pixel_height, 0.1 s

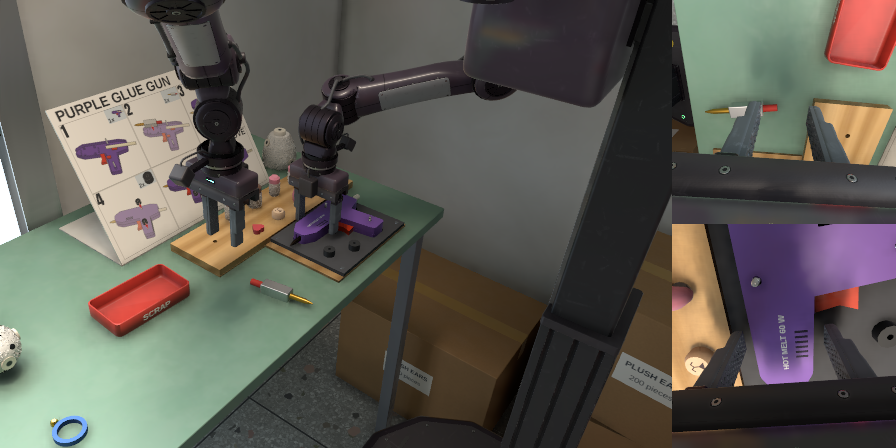R 3 669 1030, 0 100 0, 83 0 -56, 72. L -146 562 814, 0 100 0, -82 0 57, 42. Base. Camera 705, 3 55 84, 100 -6 0

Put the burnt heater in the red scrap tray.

R316219036500500500470 L224231144 B500500500
